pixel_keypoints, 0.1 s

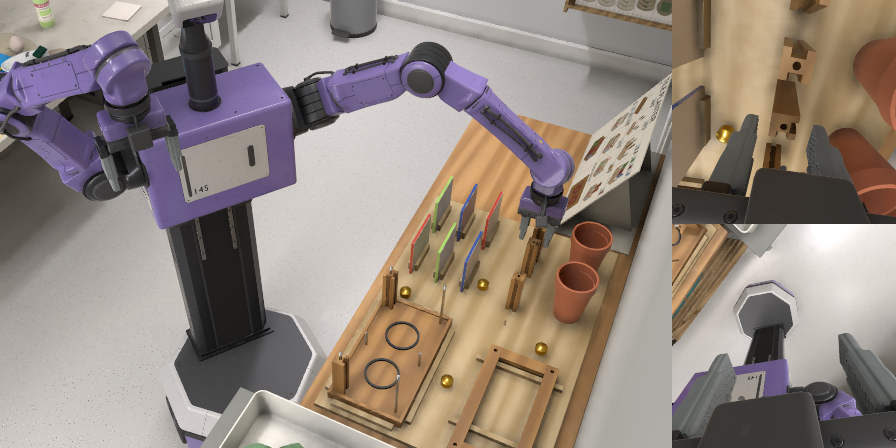R -312 -87 1282, 2 70 72, -89 33 -30, 94. L 456 27 1794, 1 70 72, 89 31 -32, 46. Base. Camera 1454, -1 -70 -72

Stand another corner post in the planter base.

R295332500 L702481519 B500500500
